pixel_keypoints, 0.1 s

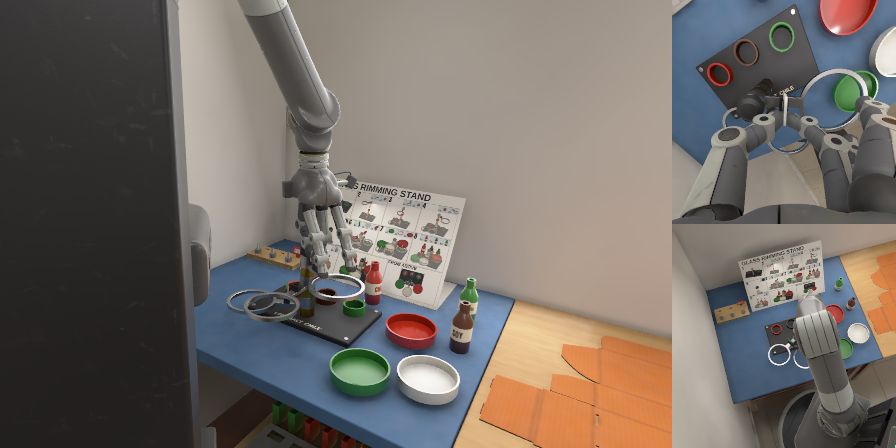R -47 55 878, -1 95 30, 49 27 -83, 0, tips 0 -12 176, 30 100 174, 0 11 178, -30 100 174. Base. Camera 499, 5 -96 -29

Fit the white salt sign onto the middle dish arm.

R471458495473538501477542500t500506498i500500500m500493497r500500500
